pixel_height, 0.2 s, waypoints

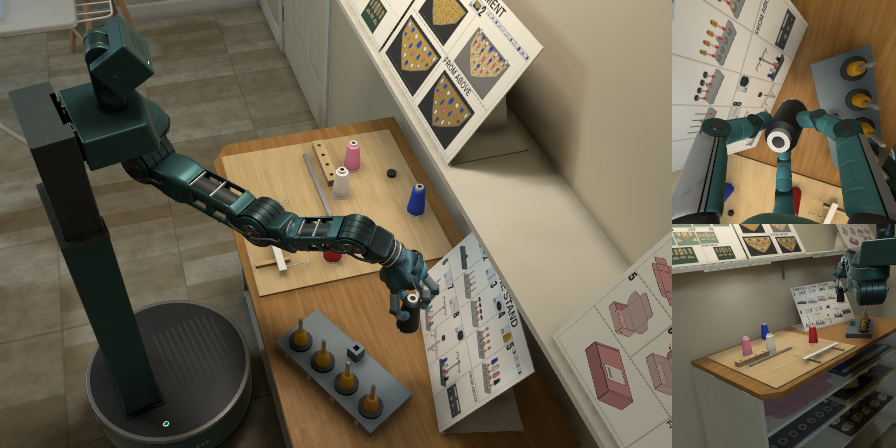R 209 1206 868, 26 96 -8, -96 27 5, 34, tips 0 -25 151, 22 13 152, -22 13 152. Base. Camera 1440, 3 74 67, 100 -4 0

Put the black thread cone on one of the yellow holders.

R410304235500500500485t500513495i481491491m519489490 B500500440
